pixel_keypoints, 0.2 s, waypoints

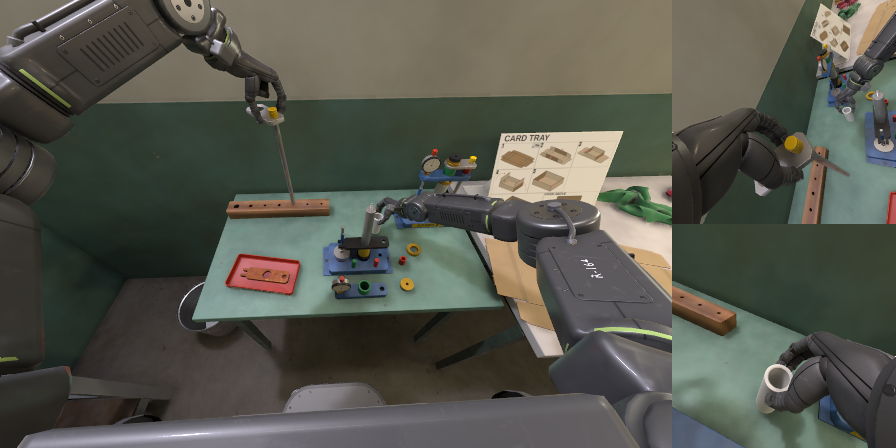R 152 -25 801, -43 58 70, -4 -78 62, 30, tips 13 13 104, 20 56 105, 5 56 106, -8 35 47, -18 35 43. L -141 -234 477, 0 64 77, -68 56 -47, 35, tips 13 -14 105, 20 -61 105, 5 -61 105, -8 -36 47, -18 -35 43. Base. Head -3 50. Camera 688, 0 -64 -77

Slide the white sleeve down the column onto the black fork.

R566437439544479451542468441t501522495i499490497m500489495r500500500l501499501 L417227495425338503440330489t504461485i497519494m499518493r500501500l500500500 B500500500 E500500
